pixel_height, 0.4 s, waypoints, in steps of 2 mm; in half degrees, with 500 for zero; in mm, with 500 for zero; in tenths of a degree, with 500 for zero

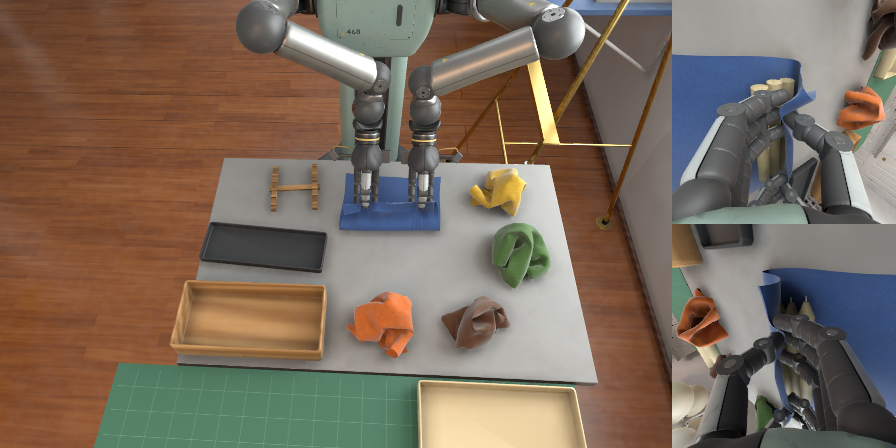R 39 1037 737, -3 79 -61, 5 61 79, 0, tips 0 -9 145, 23 -1 144, 0 8 148, -23 -2 145. L 180 1038 728, -1 78 -63, -6 -63 -78, 0, tips 0 8 144, 23 -4 145, 0 -9 147, -23 -4 145. Base. Camera 1870, -3 84 54, 100 4 0

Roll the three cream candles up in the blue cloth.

R364206421506500499500t500513493i500500500m500488496r500498499 L421208421506500500501t500491496i500503499m500507497r500503499
